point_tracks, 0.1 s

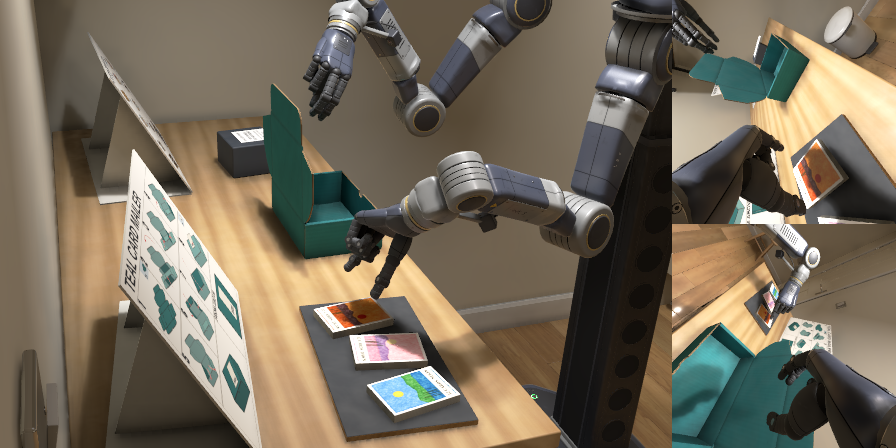R -35 -219 1538, -50 81 31, 14 43 -89, 47, tips 15 16 125, 24 77 126, 6 78 125, -10 40 66, -21 39 60. L 44 81 1283, -47 86 17, 43 39 -81, 51, tips 15 -2 126, 15 -93 127, 6 -43 73, -10 -40 65, -21 -39 58. Base. Camera 1544, 3 -90 -43
0: (349.0, 48.9, 1.500)
1: (314.0, 99.8, 1.567)
2: (318.3, 110.8, 1.508)
3: (0.015, 0.016, 0.125)
4: (0.024, 0.077, 0.126)
5: (0.006, 0.078, 0.125)
6: (-0.010, 0.040, 0.066)
7: (-0.021, 0.039, 0.060)
10: (400.8, 208.0, 1.263)
11: (373.8, 285.6, 1.254)
12: (352.8, 265.2, 1.312)
13: (0.015, -0.002, 0.126)
14: (0.015, -0.093, 0.127)
15: (0.006, -0.043, 0.073)
16: (-0.010, -0.040, 0.065)
17: (-0.021, -0.039, 0.058)
base: (0.000, 0.000, 0.000)

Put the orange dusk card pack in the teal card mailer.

0: (348.9, 48.9, 1.500)
1: (313.9, 99.8, 1.567)
2: (318.3, 110.8, 1.507)
3: (0.015, 0.015, 0.125)
4: (0.024, 0.078, 0.125)
6: (-0.010, 0.040, 0.065)
10: (400.7, 208.1, 1.263)
11: (375.4, 287.3, 1.250)
12: (351.4, 264.0, 1.316)
13: (0.015, 0.006, 0.125)
14: (0.015, -0.100, 0.126)
15: (0.006, -0.044, 0.074)
16: (-0.010, -0.040, 0.066)
17: (-0.021, -0.039, 0.059)
